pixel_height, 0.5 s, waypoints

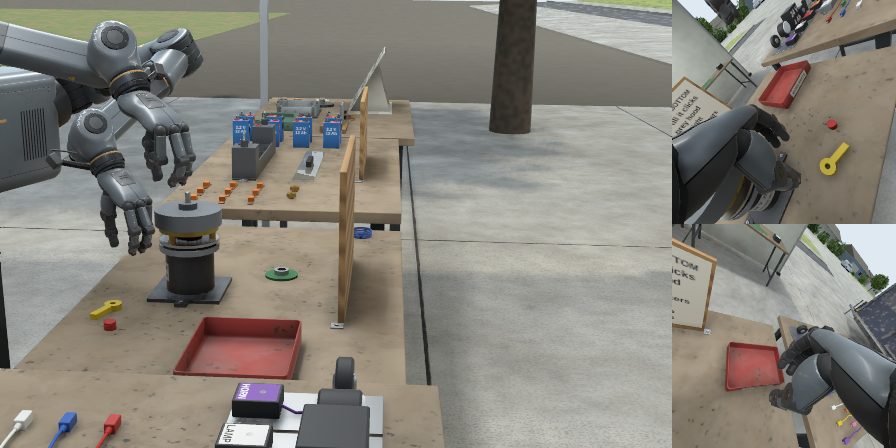R -267 299 1360, 1 100 0, 77 0 -64, 33, tips 17 22 123, 26 71 125, 6 72 125, -13 41 67. L -384 467 1532, 0 100 0, -78 0 62, 48, tips 17 -15 124, 26 -79 124, 6 -79 125, -13 -40 67. Base. Camera 591, 0 27 96, 100 -1 0

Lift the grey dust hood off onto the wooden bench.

R166173292t500500501i500500500m500500500r500500500 L169180228500570500499t500500500i500500500m500500500r500500500 B500500500
